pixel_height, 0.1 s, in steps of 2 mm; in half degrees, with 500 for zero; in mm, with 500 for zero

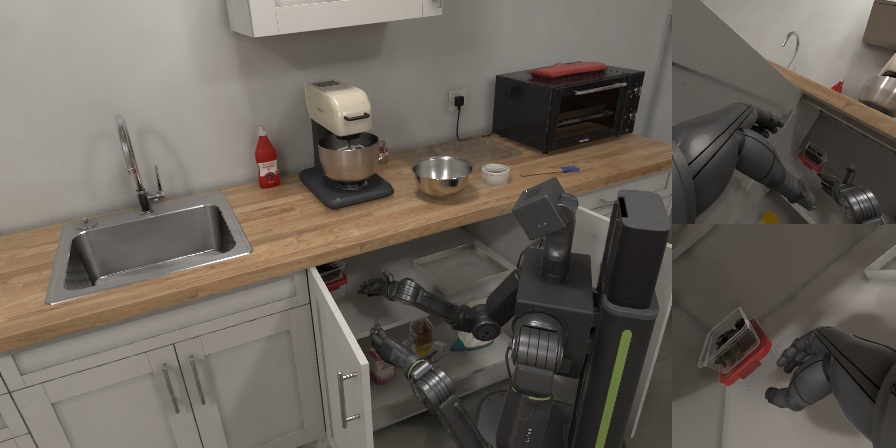R 17 974 1404, -92 33 19, 26 20 94, 28, tips 13 19 104, 18 60 105, 4 60 106, -11 60 102, -23 62 92. L 88 826 993, 10 17 98, 95 26 -15, 81, tips 13 10 103, 18 -89 104, 3 -89 105, -11 -90 102, -24 -88 86. Camera 1595, -3 45 89, 100 7 0

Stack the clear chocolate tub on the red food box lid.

R361289310500499500501t500500500i500499500m500500500r500500500l500500500 L394331385500500500500
